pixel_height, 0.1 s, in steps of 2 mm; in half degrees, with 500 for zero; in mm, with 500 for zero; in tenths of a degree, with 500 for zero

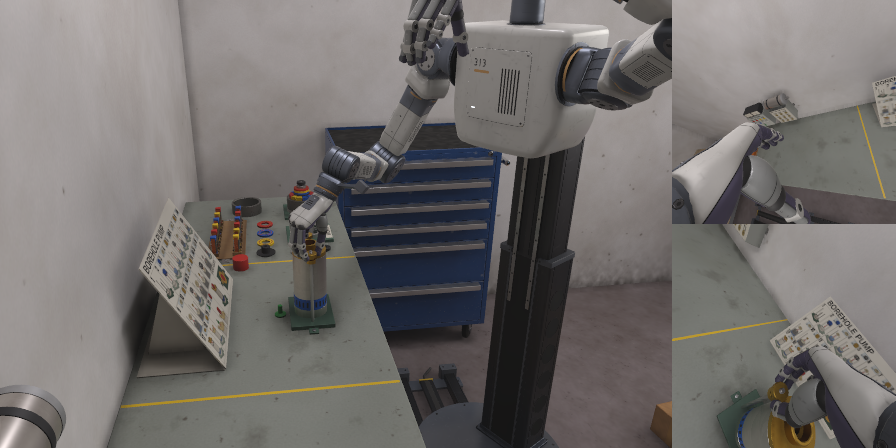R -66 587 1222, 0 100 -1, -80 0 -60, 21, tips 15 28 125, 24 65 126, 6 63 126, -10 40 66, -21 39 60. L 147 92 871, 0 100 0, 79 0 61, 96, tips 15 12 123, 21 -106 124, 4 -106 125, -13 -107 122, -28 -104 102. Base. Camera 1589, 0 39 92, 100 1 0

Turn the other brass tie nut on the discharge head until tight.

R310252501500500500485t500508497i499495498m500497498r500500500l501501499 L436051748 B500500500
